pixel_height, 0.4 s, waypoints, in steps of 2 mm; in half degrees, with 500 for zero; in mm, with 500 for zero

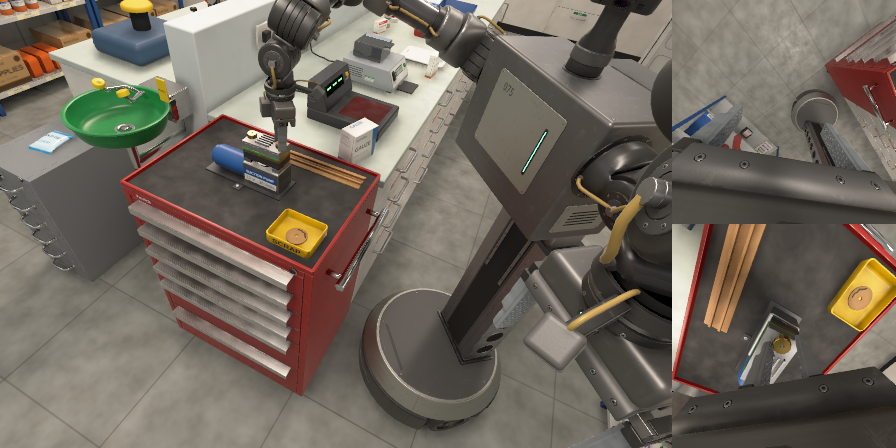R -84 529 781, 0 100 0, 30 0 -96, 32. L 220 320 135, 0 100 0, -21 0 98, 110. Camera 1576, 7 72 69, 100 -10 0

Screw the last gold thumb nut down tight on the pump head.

R280140524500464500502 L540375628
